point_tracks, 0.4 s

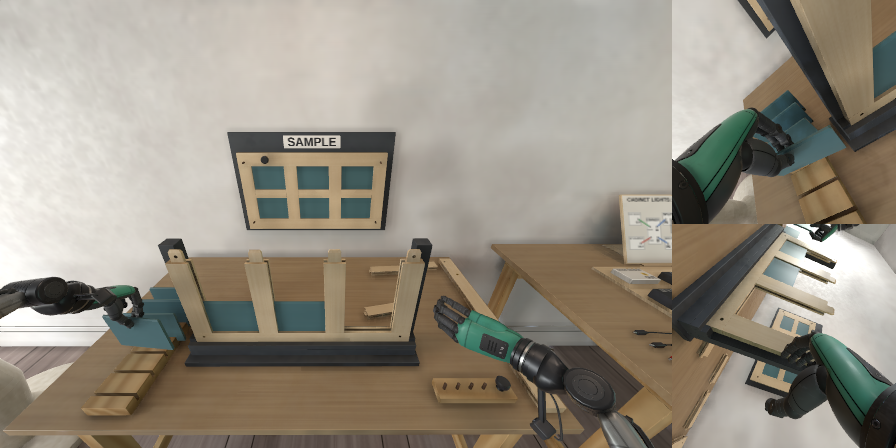R 289 219 531, 12 -14 98, -99 -14 10, 67, tips 15 6 124, 21 88 126, 4 87 126, -13 88 122, -28 90 109. L -536 253 590, 0 89 45, -1 45 -89, 2, tips 14 -37 125, 24 -53 126, 6 -55 125, -10 -41 58, -21 -40 52. Base. Head 0 24. Camera 1423, 0 -90 -45
0: (483.4, 350.6, 0.414)
1: (475.8, 318.4, 0.527)
2: (437.8, 311.8, 0.536)
3: (0.015, 0.006, 0.124)
4: (0.021, 0.088, 0.126)
5: (0.004, 0.087, 0.126)
6: (-0.013, 0.088, 0.122)
7: (-0.028, 0.090, 0.109)
10: (111.5, 283.8, 0.537)
11: (128.3, 322.5, 0.581)
12: (135.2, 315.6, 0.600)
13: (0.014, -0.037, 0.125)
14: (0.024, -0.053, 0.126)
15: (0.006, -0.055, 0.125)
16: (-0.010, -0.041, 0.058)
17: (-0.021, -0.040, 0.052)
base: (0.000, 0.000, 0.000)
head: (-0.002, 0.418)

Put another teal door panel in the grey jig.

0: (483.6, 350.7, 0.413)
1: (476.1, 318.5, 0.527)
2: (437.9, 311.9, 0.536)
5: (0.004, 0.088, 0.126)
6: (-0.013, 0.089, 0.122)
10: (119.4, 275.4, 0.481)
11: (139.5, 318.4, 0.526)
12: (145.7, 311.5, 0.544)
13: (0.016, -0.049, 0.121)
14: (0.022, -0.047, 0.124)
15: (0.006, -0.051, 0.123)
16: (-0.010, -0.042, 0.056)
17: (-0.021, -0.041, 0.052)
